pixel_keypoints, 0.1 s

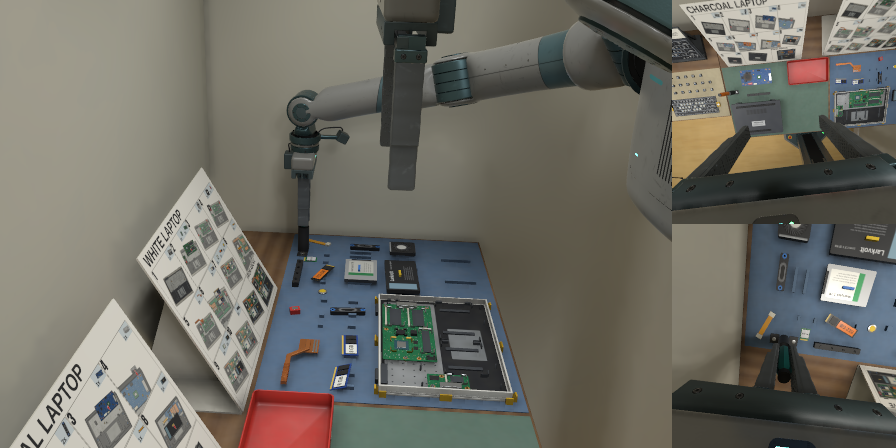R -75 -13 1709, -3 92 39, -5 39 -92, 19. L 61 -70 747, -3 92 39, 0 -39 92, 128. Base. Camera 736, 3 -92 -39

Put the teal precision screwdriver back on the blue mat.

R468418500468488496466494505 L566214500554365500565431500 B500500500
